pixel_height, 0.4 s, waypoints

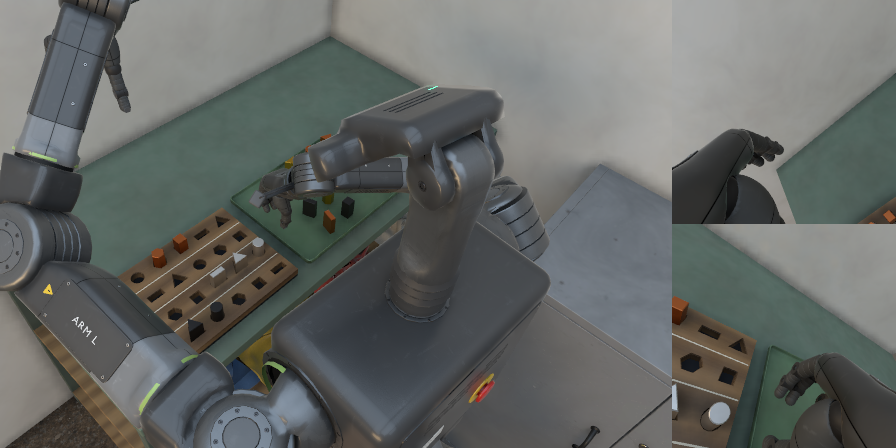R -62 896 799, 0 100 0, -55 0 84, 39, tips 15 20 124, 24 74 125, 6 74 126, -10 41 64, -21 40 58. L -312 538 722, 0 100 0, 69 0 -72, 96, tips 15 12 123, 21 -106 124, 4 -106 125, -13 -107 122, -28 -104 102. Base. Camera 992, 5 75 66, 100 -7 0

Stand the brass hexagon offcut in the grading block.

R311187094500554500499t500500500i500500500m500500500r500500501l501500501 L103084454 B500500500
